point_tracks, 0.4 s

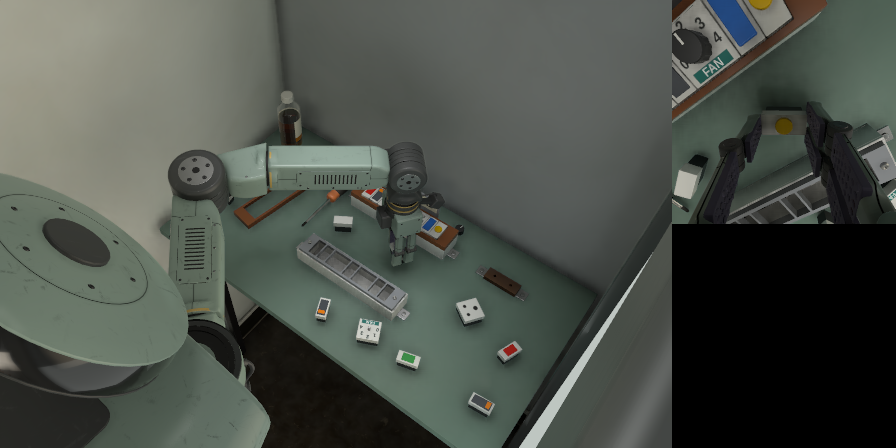R 129 48 1312, 2 60 80, 30 76 -58, 41. Base. Camera 1130, -1 -60 -80
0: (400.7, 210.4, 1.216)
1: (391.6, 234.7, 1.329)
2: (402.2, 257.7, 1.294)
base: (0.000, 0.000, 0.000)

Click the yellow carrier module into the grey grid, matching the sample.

0: (397.2, 214.5, 1.161)
1: (393.2, 241.0, 1.272)
2: (392.9, 261.9, 1.242)
